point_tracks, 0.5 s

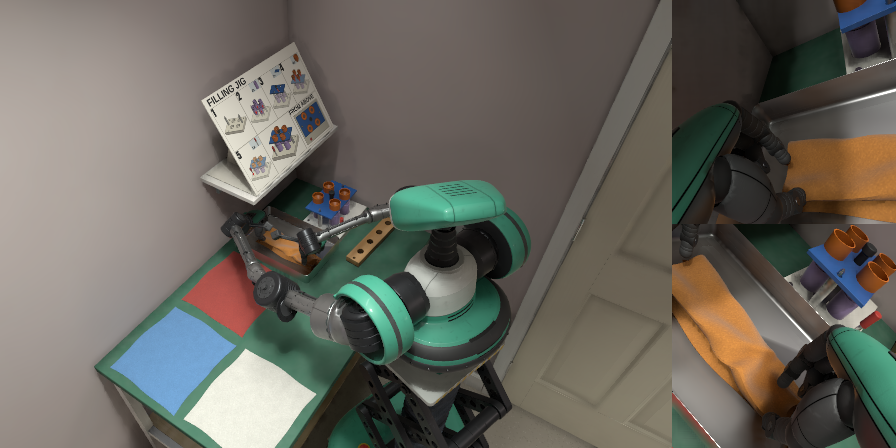R -99 109 1632, -13 69 71, 19 -69 70, 15, tips 15 26 124, 15 67 125, 6 43 75, -10 40 66, -21 39 60. L -247 30 1713, 17 58 80, -17 82 -55, 14, tips 15 -26 124, 15 -67 125, 6 -44 74, -10 -40 66, -21 -39 60. Base. Camera 1273, 1 -71 -70
0: (308.3, 231.4, 1.546)
1: (303.7, 259.8, 1.620)
2: (306.1, 252.1, 1.644)
3: (0.015, 0.026, 0.124)
4: (0.015, 0.067, 0.125)
5: (0.006, 0.043, 0.075)
6: (-0.010, 0.040, 0.066)
7: (-0.021, 0.039, 0.060)
10: (253.4, 211.2, 1.617)
11: (262.6, 235.8, 1.703)
12: (265.0, 227.7, 1.722)
13: (0.015, -0.026, 0.124)
14: (0.015, -0.067, 0.125)
15: (0.006, -0.044, 0.074)
16: (-0.010, -0.040, 0.066)
17: (-0.021, -0.039, 0.060)
base: (0.000, 0.000, 0.000)

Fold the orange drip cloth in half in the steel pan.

0: (308.0, 232.3, 1.549)
1: (303.7, 260.6, 1.623)
2: (306.1, 252.9, 1.647)
4: (0.014, 0.068, 0.125)
6: (-0.010, 0.040, 0.067)
10: (254.0, 211.3, 1.620)
11: (262.9, 236.4, 1.705)
12: (265.3, 228.4, 1.724)
13: (0.014, -0.026, 0.124)
